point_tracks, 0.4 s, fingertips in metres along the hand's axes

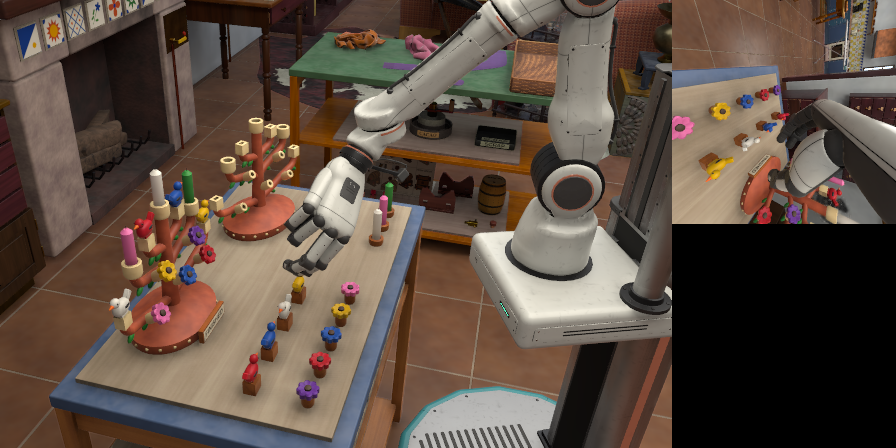R -74 52 1254, -68 56 47, 3 66 -75, 53, tips 21 29 177, 34 104 178, 9 104 178, -14 57 94, -30 56 85. Base. Camera 879, 3 -85 -52
0: (339.4, 214.3, 1.198)
1: (296.5, 237.4, 1.281)
2: (295.8, 264.1, 1.226)
3 thumb: (0.021, 0.029, 0.177)
4 index: (0.034, 0.104, 0.178)
5 middle: (0.009, 0.104, 0.178)
6 ring: (-0.014, 0.057, 0.094)
7 little: (-0.030, 0.056, 0.085)
base: (0.000, 0.000, 0.000)

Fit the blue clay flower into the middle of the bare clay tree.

0: (334.3, 224.6, 1.196)
1: (302.4, 267.6, 1.268)
2: (317.4, 290.2, 1.213)
